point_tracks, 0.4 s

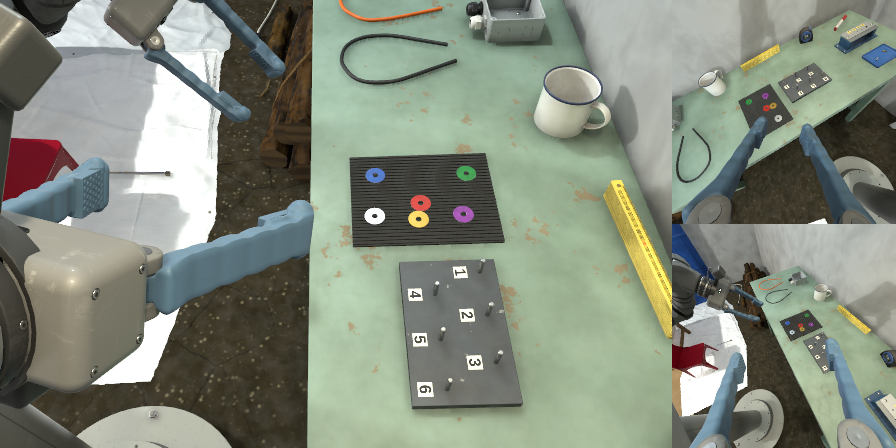R -89 -10 353, 27 -25 93, 95 21 -22, 124. L -95 -156 657, 70 58 42, -55 81 -22, 52. Camera 692, -3 -58 -82
0: (43.1, 269.9, 0.241)
1: (87.7, 184.5, 0.369)
2: (299.2, 231.5, 0.337)
10: (165.6, 8.2, 0.607)
11: (233.4, 110.3, 0.649)
12: (270.0, 62.6, 0.664)

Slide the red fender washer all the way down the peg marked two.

0: (43.4, 270.4, 0.241)
1: (87.5, 184.5, 0.369)
2: (299.3, 231.5, 0.337)
10: (234.4, 37.5, 0.623)
11: (309.0, 117.3, 0.678)
12: (320.2, 87.7, 0.695)
